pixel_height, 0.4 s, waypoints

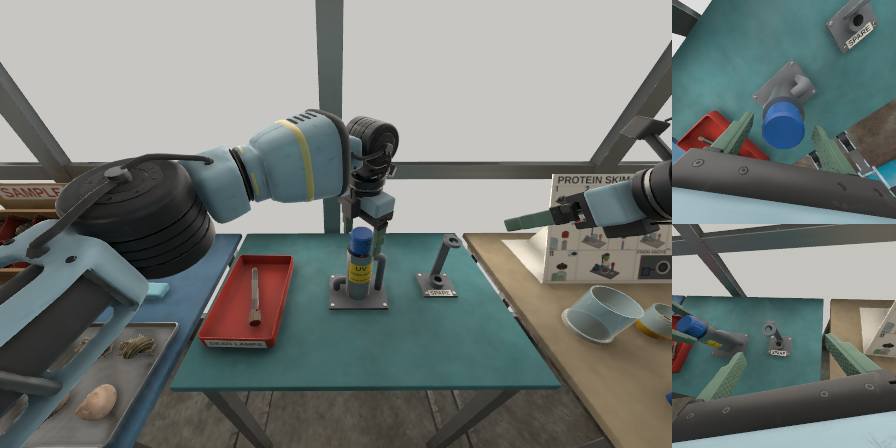R 352 218 319, -22 72 66, 95 0 32, 110. L 55 315 380, 0 100 1, 59 1 -81, 81. Base. Head 2 36. Camera 507, 0 59 81, 100 0 0

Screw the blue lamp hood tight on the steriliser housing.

R539217289 L359216250507494495529 B500500500
